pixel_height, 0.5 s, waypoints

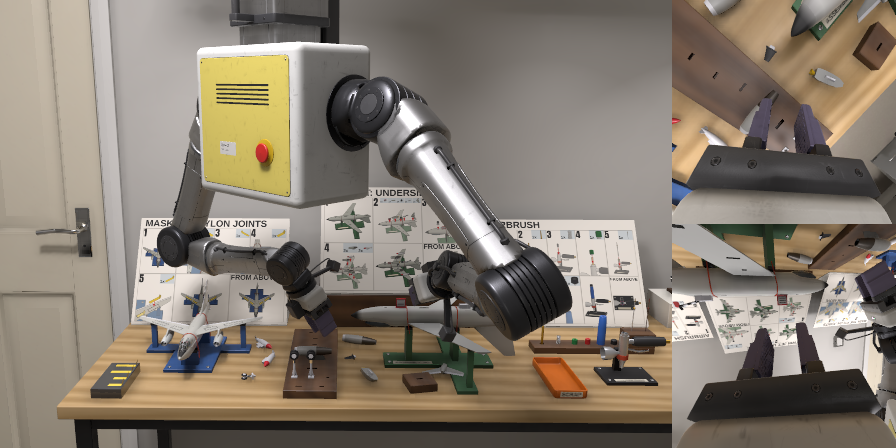R 185 433 1316, -25 51 83, -94 10 -34, 30. L -28 536 1399, 43 89 17, 52 -9 -85, 31. Base. Camera 643, 0 21 98, 100 0 0

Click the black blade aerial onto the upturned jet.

R423293210500500500500 L346336056511535499500 B500500500
